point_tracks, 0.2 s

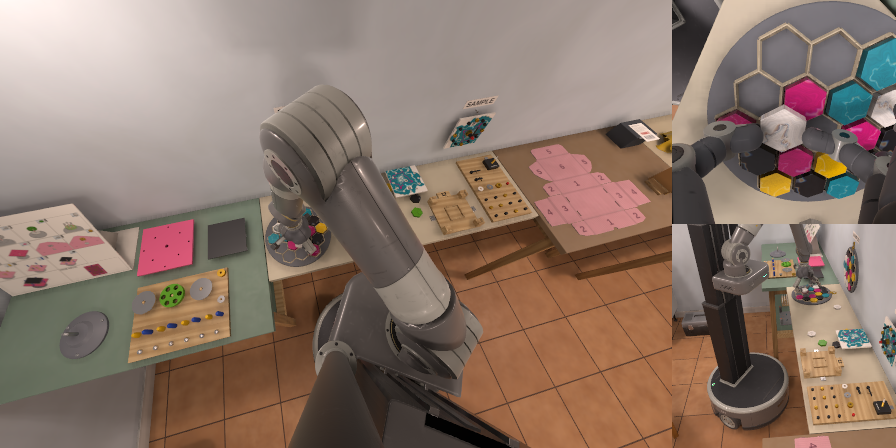R -141 69 886, -1 42 91, -71 -64 28, 35, tips 0 -32 158, 30 111 168, 0 27 160, -30 111 168. Base. Head 19 64. Camera 878, 0 -43 -90
0: (294.8, 228.6, 0.777)
1: (304.0, 245.2, 0.878)
2: (294.6, 235.9, 0.894)
3: (0.000, -0.032, 0.158)
4: (0.030, 0.111, 0.168)
5: (0.000, 0.027, 0.160)
6: (-0.030, 0.111, 0.168)
base: (0.000, 0.000, 0.000)
head: (0.327, 1.121)

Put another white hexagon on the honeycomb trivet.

0: (280.9, 230.9, 0.777)
1: (290.3, 246.1, 0.881)
2: (283.7, 239.1, 0.892)
3: (0.000, -0.030, 0.158)
5: (0.000, 0.024, 0.159)
6: (-0.030, 0.110, 0.168)
head: (0.325, 1.120)
